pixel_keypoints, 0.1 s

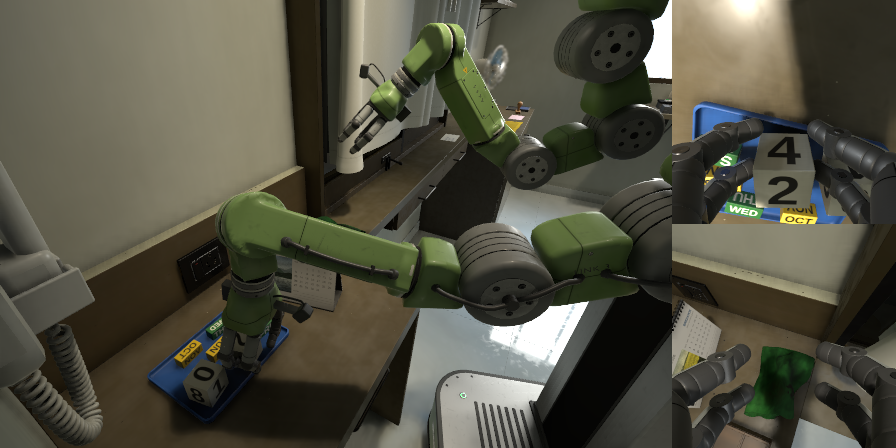R 36 -198 761, -65 57 50, 20 -51 84, 50, tips 19 -33 146, 18 33 146, -18 33 146, -18 -33 147. L -137 209 548, -13 83 54, -29 49 -82, 34, tips 18 26 146, 18 -24 146, -18 -29 147, -18 29 147. Camera 505, 0 -86 -51

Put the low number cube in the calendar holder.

R552312500512377504517366496t500499500i500500500m500500500r500500500 L427566486411669477433634485t500501500i500498500m500502500r500497499
